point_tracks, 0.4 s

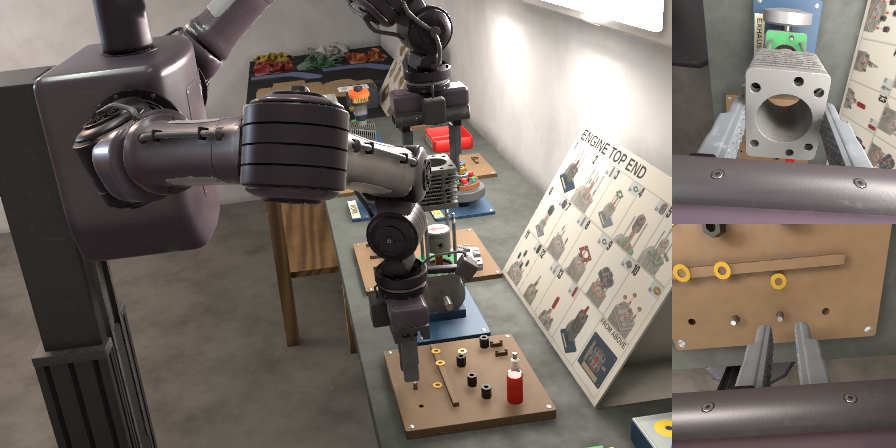R 101 198 1052, 11 92 37, 9 37 -93, 18. L 150 -89 1173, 11 92 38, 99 -13 4, 57. Base. Camera 630, -11 -92 -38
0: (401.4, 288.9, 1.007)
1: (405.9, 358.7, 1.070)
2: (410.9, 373.5, 1.035)
10: (427.2, 88.0, 1.128)
11: (456.8, 161.6, 1.175)
12: (407.3, 168.2, 1.172)
base: (0.000, 0.000, 0.000)

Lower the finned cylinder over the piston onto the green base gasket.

0: (402.1, 288.3, 1.009)
1: (406.4, 358.1, 1.072)
2: (411.4, 372.9, 1.037)
10: (427.6, 92.2, 1.133)
11: (453.9, 165.9, 1.180)
12: (410.9, 171.5, 1.177)
